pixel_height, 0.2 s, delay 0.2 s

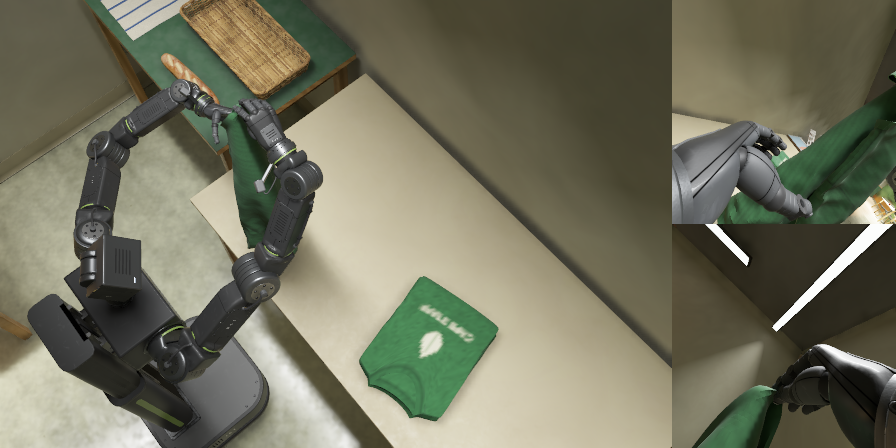R -250 1229 800, -59 27 76, -16 -96 21, 0, tips 11 37 105, 19 43 106, 3 43 107, -11 38 103, -23 40 92. L -351 1629 973, 25 9 -96, -97 1 -25, 65, tips 13 0 105, 18 -77 105, 3 -78 105, -10 -78 102, -23 -77 91. Base. Camera 2030, -4 92 40, 100 4 0

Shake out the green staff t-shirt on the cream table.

R239108801500500500500t510546467i495472484m502484490r500501500l500501500 L234144406500503500478t500488499i500510500m500511500r500511500l500509501 B500500500
